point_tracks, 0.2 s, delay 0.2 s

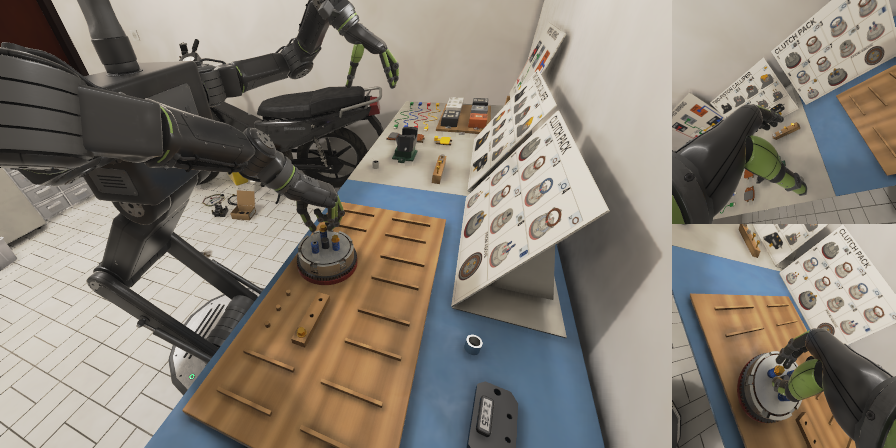R -33 1 666, 8 80 60, 97 -21 15, 21, tips 15 29 124, 23 64 126, 6 64 126, -10 40 66, -21 39 60. L 92 -374 801, 6 80 60, -97 -9 23, 96, tips 15 12 123, 21 -106 124, 4 -106 125, -13 -107 122, -28 -104 102. Base. Camera 505, -7 -80 -60
0: (313.7, 175.1, 0.595)
1: (311.1, 225.5, 0.663)
2: (329.0, 221.7, 0.670)
3: (0.015, 0.029, 0.124)
4: (0.023, 0.064, 0.126)
5: (0.006, 0.064, 0.126)
6: (-0.010, 0.040, 0.066)
7: (-0.021, 0.039, 0.060)
10: (369.8, 29.0, 0.729)
11: (348.1, 82.7, 0.814)
12: (391.6, 82.1, 0.787)
13: (0.015, 0.012, 0.123)
14: (0.021, -0.106, 0.124)
15: (0.004, -0.106, 0.125)
16: (-0.013, -0.107, 0.122)
17: (-0.028, -0.104, 0.102)
base: (0.000, 0.000, 0.000)

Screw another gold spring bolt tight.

0: (313.8, 175.3, 0.595)
1: (314.2, 225.0, 0.664)
2: (326.2, 222.5, 0.668)
3: (0.015, 0.036, 0.124)
4: (0.024, 0.060, 0.125)
5: (0.006, 0.060, 0.125)
10: (369.6, 28.9, 0.728)
11: (348.1, 82.7, 0.814)
12: (391.6, 82.0, 0.787)
